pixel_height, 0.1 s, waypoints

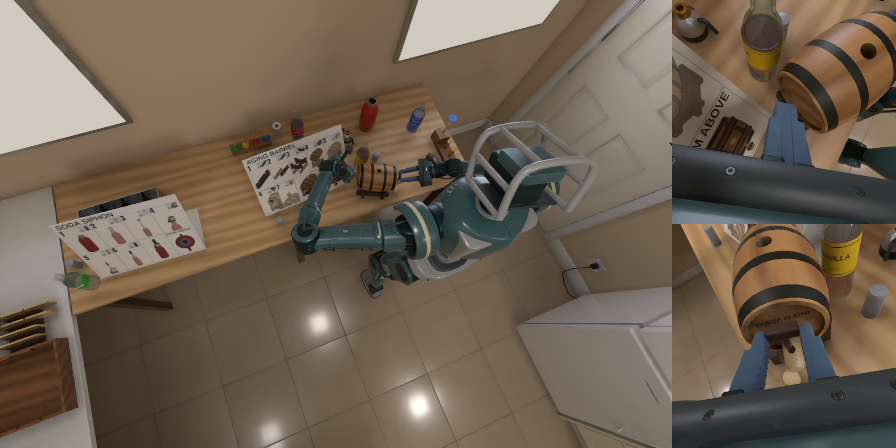R 378 1239 606, -86 51 3, 6 3 100, 31. L 149 1203 612, 47 78 40, 64 1 -77, 0. Base. Camera 1380, 7 95 29, 100 -7 0

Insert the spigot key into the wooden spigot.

R401175138502497501496 L350168177 B500499500
